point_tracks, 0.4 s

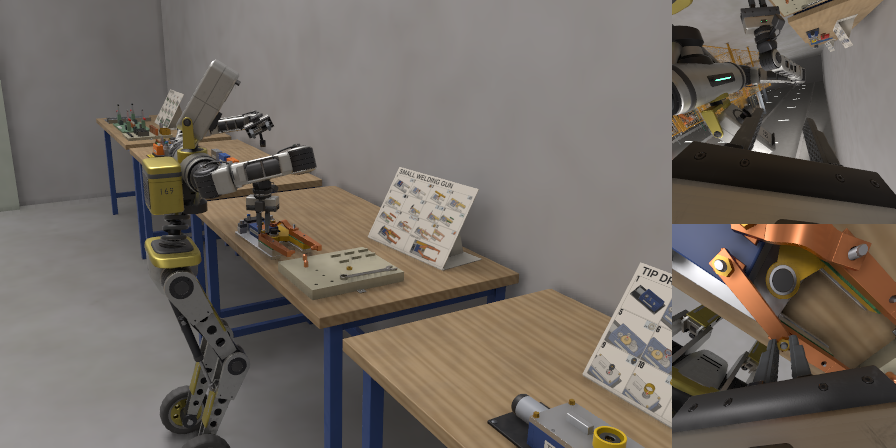R -263 17 2351, 0 95 30, 98 6 -18, 16. L -293 -362 2538, 20 36 -91, 89 -45 2, 56. Base. Camera 1664, 0 -95 -30
0: (261.6, 195.8, 2.315)
1: (257.9, 227.5, 2.354)
2: (267.4, 228.1, 2.347)
10: (257.4, 124.1, 2.648)
11: (268.9, 126.3, 2.539)
12: (251.6, 135.0, 2.537)
base: (0.000, 0.000, 0.000)

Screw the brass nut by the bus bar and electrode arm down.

0: (261.3, 195.6, 2.314)
1: (261.2, 226.8, 2.359)
2: (263.4, 228.2, 2.342)
10: (257.2, 124.0, 2.648)
11: (268.7, 126.2, 2.539)
12: (251.4, 134.9, 2.537)
